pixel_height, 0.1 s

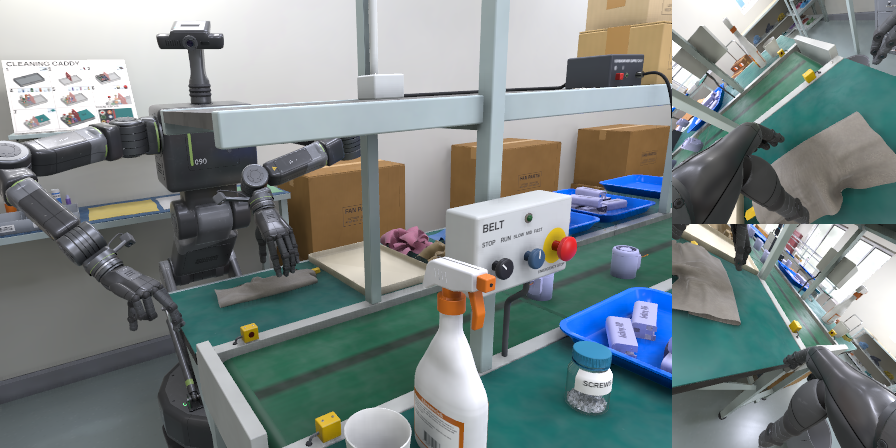R -400 445 875, 15 99 -4, 95 -16 -29, 96, tips 15 -11 123, 23 105 125, 6 105 126, -10 40 71, -21 39 68. L -178 400 1079, 0 100 0, -52 0 86, 96, tips 15 11 123, 21 -102 125, 4 -104 126, -13 -105 122, -28 -103 103. Base. Camera 461, -1 27 96, 100 5 0

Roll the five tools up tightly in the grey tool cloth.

R154323016t500498499i500500500m500501500r500500497l500500495 L271264061t501500500i501497499m500500500r500500500 B500500500
